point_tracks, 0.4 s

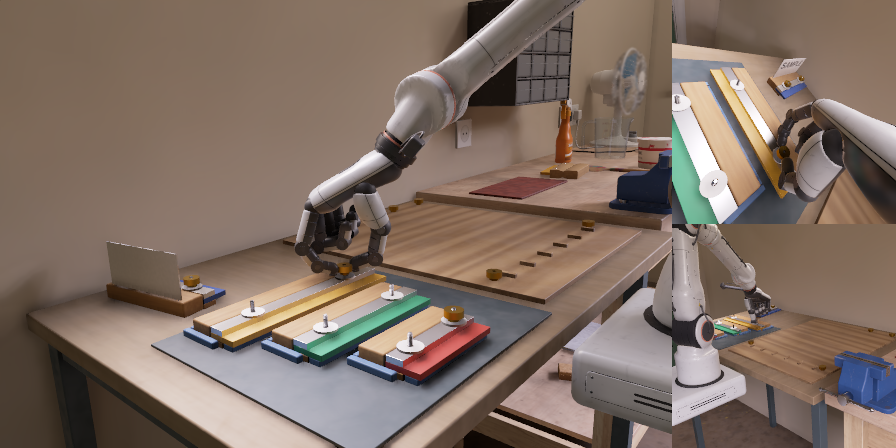R 12 76 874, 4 97 23, -97 -1 23, 3, tips 14 49 155, 37 82 157, 9 63 98, -14 59 88, -30 57 79. Camera 317, -4 -97 -24
0: (339.8, 196.1, 0.846)
1: (350.2, 272.5, 0.871)
2: (335.9, 272.0, 0.876)
3: (0.014, 0.049, 0.155)
4: (0.037, 0.082, 0.157)
5: (0.009, 0.063, 0.098)
6: (-0.014, 0.059, 0.088)
7: (-0.030, 0.057, 0.079)

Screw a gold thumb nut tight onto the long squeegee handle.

0: (339.8, 196.4, 0.846)
1: (349.5, 272.7, 0.871)
2: (336.9, 272.4, 0.876)
3: (0.027, 0.054, 0.152)
4: (0.027, 0.079, 0.154)
6: (-0.014, 0.059, 0.087)
